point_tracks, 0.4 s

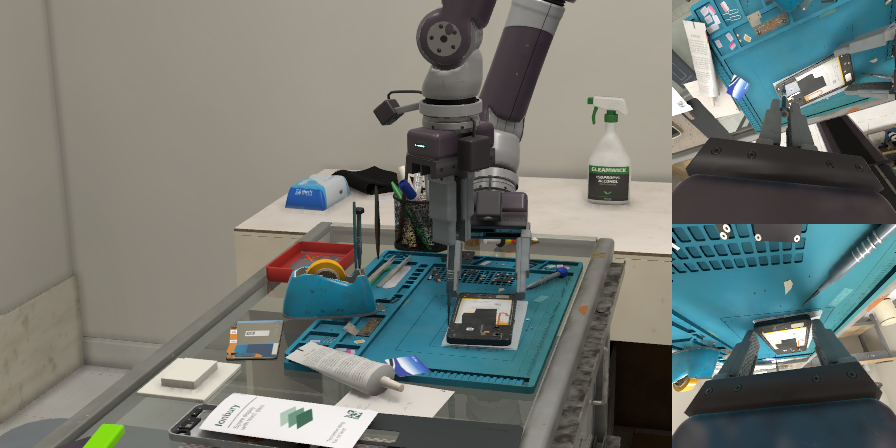R 193 79 1428, -9 93 -36, 98 2 -19, 74. L 133 8 1285, 4 96 26, 77 -20 61, 14. Base. Camera 486, -3 -96 -26
0: (490.0, 198.5, 1.470)
1: (449.2, 284.2, 1.437)
2: (523.7, 286.5, 1.419)
10: (449.8, 127.1, 1.254)
11: (460.9, 227.3, 1.296)
12: (440.3, 233.2, 1.275)
base: (0.000, 0.000, 0.000)

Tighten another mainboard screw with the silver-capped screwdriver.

0: (490.0, 198.8, 1.471)
1: (451.6, 284.5, 1.436)
2: (521.1, 286.7, 1.420)
10: (449.1, 127.7, 1.256)
11: (454.3, 228.7, 1.295)
12: (446.4, 232.9, 1.279)
